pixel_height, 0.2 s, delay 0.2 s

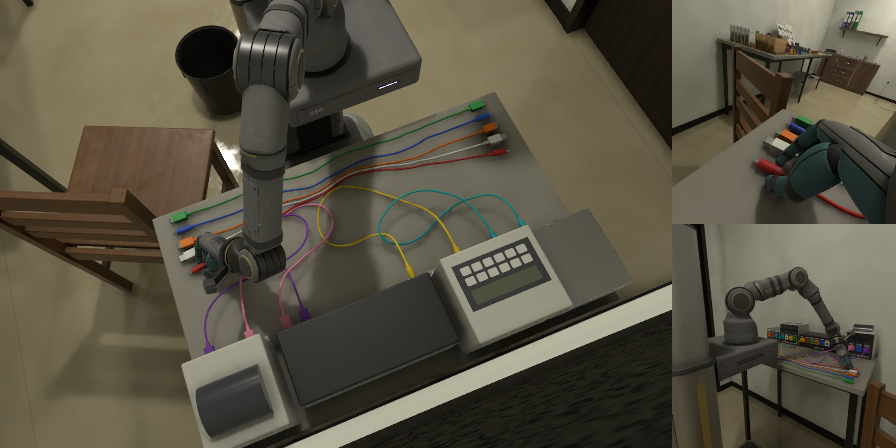R -312 962 275, -46 85 -27, -51 0 86, 6, tips 13 26 104, 13 52 105, 5 37 62. Base. Camera 974, -5 94 35, 100 5 0

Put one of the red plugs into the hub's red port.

R202264011500501500494t500504500i501495501m500500499 B500500500
